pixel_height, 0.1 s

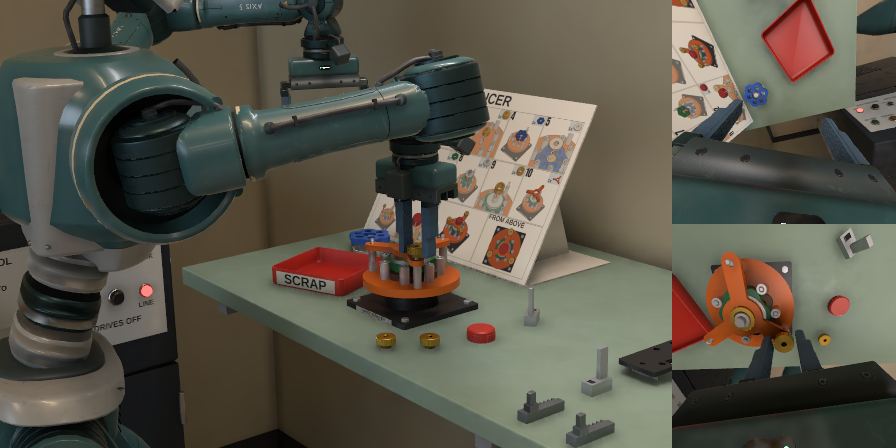R 98 442 1504, 1 100 1, 71 0 -70, 32. L -28 331 1807, 0 100 0, -99 0 -11, 110. Base. Camera 554, -1 26 97, 100 4 0

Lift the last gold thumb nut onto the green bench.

R416244112500562500500 L325130223 B500500500
